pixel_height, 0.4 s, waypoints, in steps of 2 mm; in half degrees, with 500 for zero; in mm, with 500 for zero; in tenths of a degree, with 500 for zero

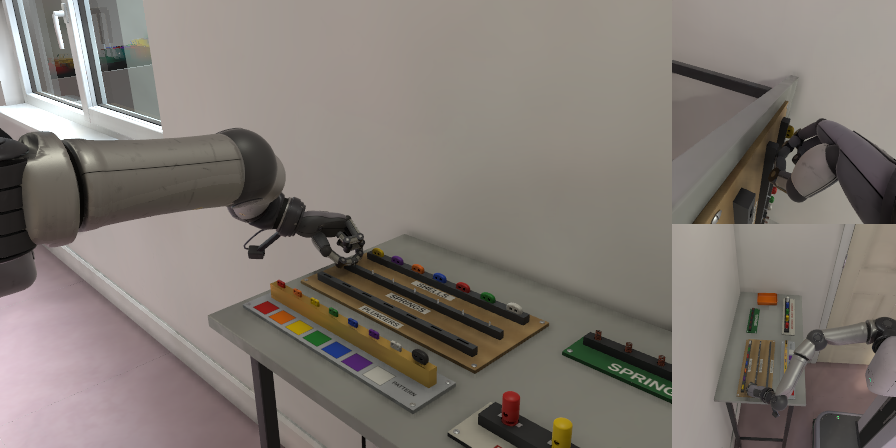R 10 463 970, 59 61 -53, 72 -8 69, 0, tips 15 34 90, 16 44 92, 5 36 58, -8 35 51. Base. Camera 1265, -2 38 93, 100 5 0

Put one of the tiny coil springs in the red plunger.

R355255407500500500500t501502499i501497498m500500500r500500500 B500500500
